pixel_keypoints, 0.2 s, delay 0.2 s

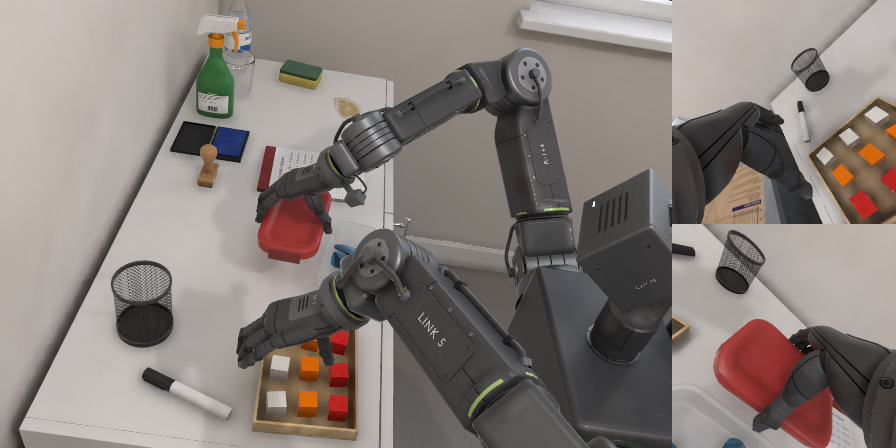R -70 -1 1038, -14 73 67, -98 -19 1, 81, tips 13 -18 100, 18 94 101, 3 90 105, -10 90 102, -24 87 86. L -58 157 779, -13 76 64, 99 15 3, 81, tips 13 10 103, 18 -89 104, 3 -90 105, -11 -90 102, -24 -88 86. Camera 1531, 14 -75 -64

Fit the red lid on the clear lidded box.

R489426489510525487450503493t499503501i500499501m500495501r500497501l500500501 L461588500492699500411682500
